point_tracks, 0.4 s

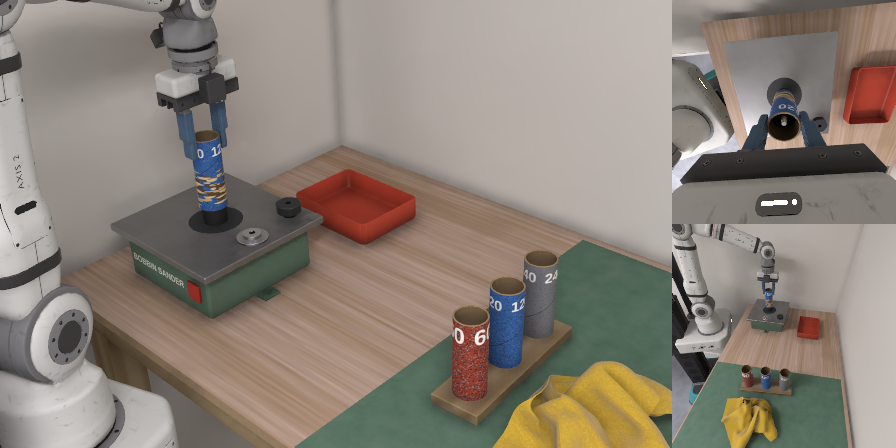R -191 -117 1348, 5 87 49, 70 -38 60, 44. Camera 773, -6 -87 -50
0: (194.2, 65.3, 1.289)
1: (187.3, 150.6, 1.329)
2: (221.4, 136.3, 1.367)

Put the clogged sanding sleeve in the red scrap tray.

0: (186.4, 1.8, 1.246)
1: (180.0, 91.6, 1.286)
2: (214.3, 79.1, 1.323)
